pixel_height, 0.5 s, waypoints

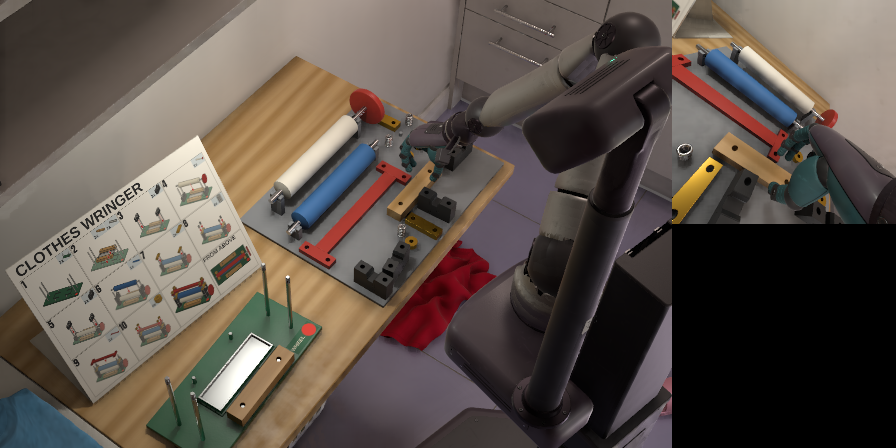R 179 1467 1318, 0 100 0, -81 0 58, 39, tips 15 20 125, 23 73 126, 6 74 125, -10 40 66, -21 39 60. Base. Camera 1534, 0 78 63, 100 0 0

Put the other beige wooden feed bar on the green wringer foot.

R419180034500501500501t500500500i500501500m501500500r500499499l500500500 B500500500
